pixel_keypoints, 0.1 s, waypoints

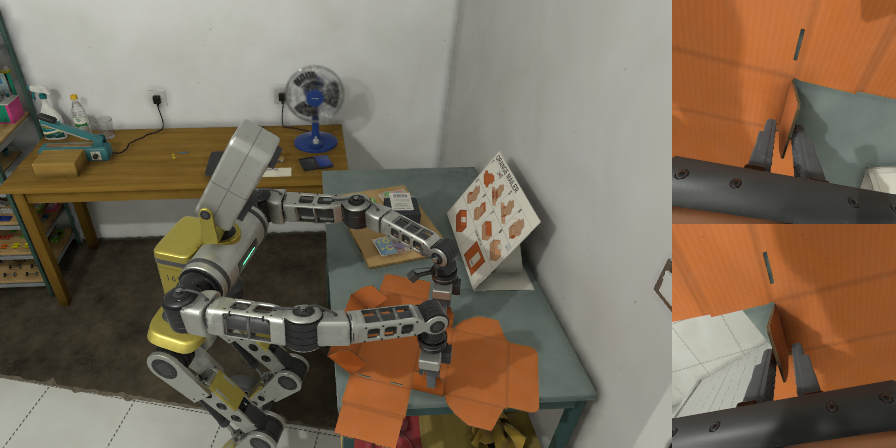R 238 381 1296, 10 82 56, 28 -56 78, 20. L 304 245 1483, 11 82 56, 28 -56 78, 20. Base. Camera 1131, 0 -81 -59

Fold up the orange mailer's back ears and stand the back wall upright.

R594678500593733506594724494 L606579500606621497605633502 B500500500
